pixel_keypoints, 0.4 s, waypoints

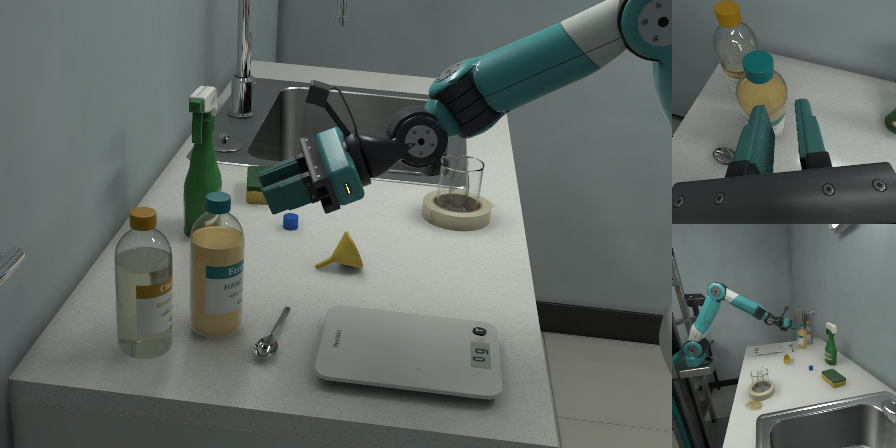R -77 -41 1199, -94 35 3, -20 -61 77, 22. Camera 647, 7 -91 -42

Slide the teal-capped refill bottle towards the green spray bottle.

R516405492423448472418427477
